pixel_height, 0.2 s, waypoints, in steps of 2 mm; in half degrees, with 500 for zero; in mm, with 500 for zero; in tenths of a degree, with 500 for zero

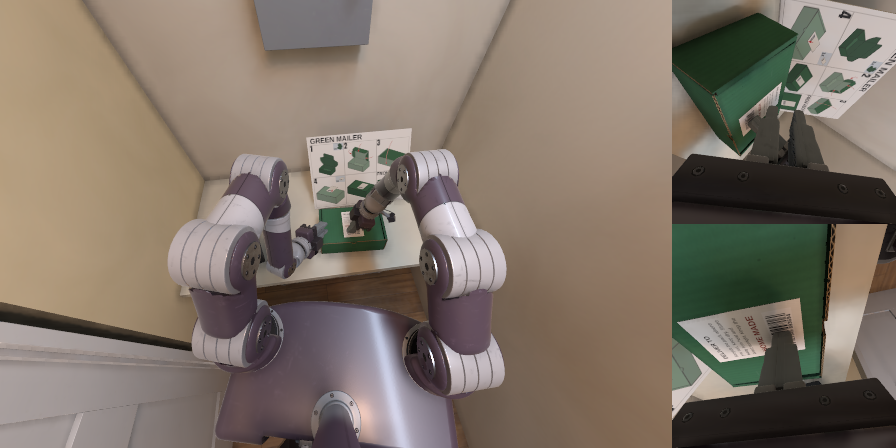R 59 742 454, -37 93 0, 8 3 -100, 0. L -46 684 424, 45 44 78, -4 -86 50, 16. Base. Camera 1690, 0 84 54, 100 0 0

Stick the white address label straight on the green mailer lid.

R351229472500500500500 L322227503500500501500 B500500500
